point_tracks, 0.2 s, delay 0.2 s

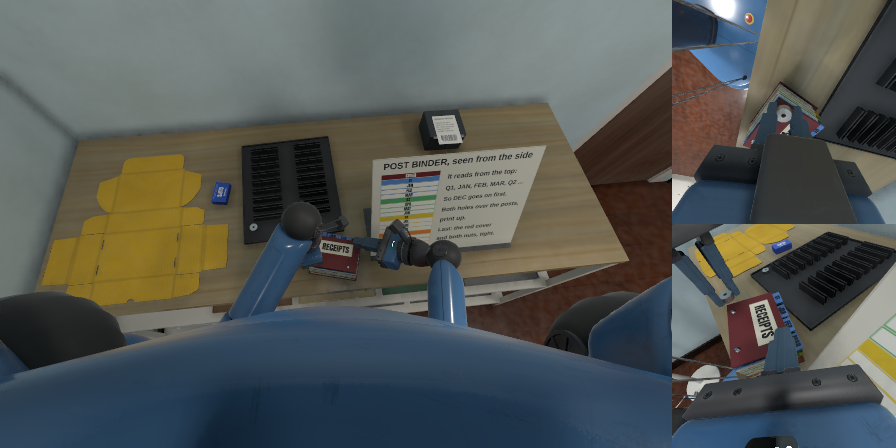R 62 50 815, -81 -10 58, 38 -85 38, 0. L -66 86 780, -1 41 91, -28 -88 39, 22. Base. Head 0 66. Camera 854, 0 -41 -91
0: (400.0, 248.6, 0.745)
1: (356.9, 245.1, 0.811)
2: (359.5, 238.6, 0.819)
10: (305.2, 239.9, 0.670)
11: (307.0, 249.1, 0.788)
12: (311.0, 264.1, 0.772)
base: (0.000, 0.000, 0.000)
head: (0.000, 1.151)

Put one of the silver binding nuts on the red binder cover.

0: (399.5, 249.3, 0.748)
1: (356.7, 246.0, 0.815)
2: (359.3, 239.5, 0.822)
10: (307.7, 243.2, 0.667)
11: (310.1, 256.4, 0.780)
12: (313.0, 263.3, 0.772)
